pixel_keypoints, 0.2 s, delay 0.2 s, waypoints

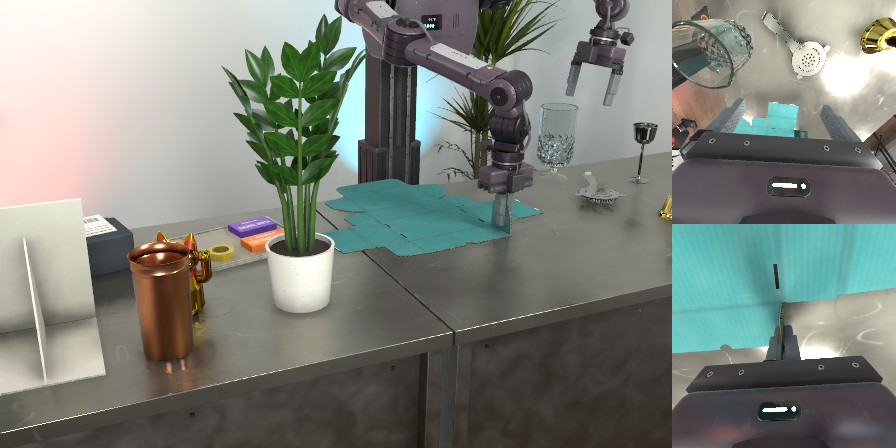R 362 -11 1631, 1 93 36, 90 -16 40, 2. L 602 -305 1784, -17 94 28, 47 33 -82, 110. Base. Camera 603, -1 -93 -36

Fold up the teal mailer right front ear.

R664414496650496494670490499 L763232500 B500500500
